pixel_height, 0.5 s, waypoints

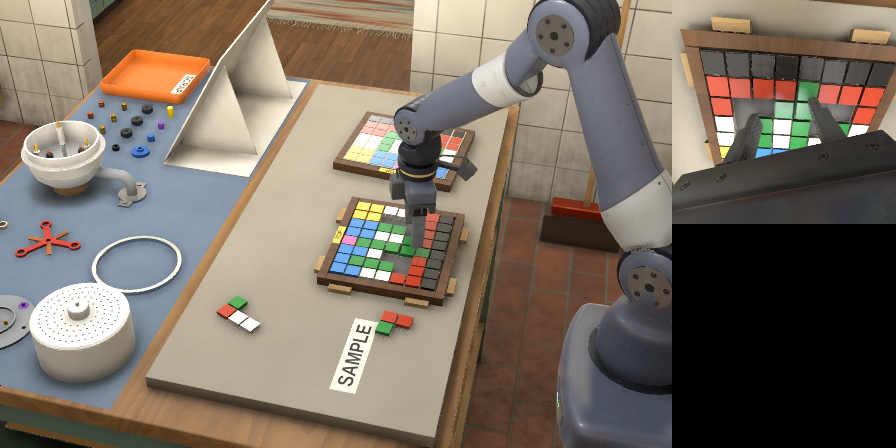R 139 962 1248, 0 100 0, 10 0 -99, 58. Base. Camera 1035, 0 61 80, 100 0 0

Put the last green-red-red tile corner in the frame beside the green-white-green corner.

R404274073500421500506 B500500500
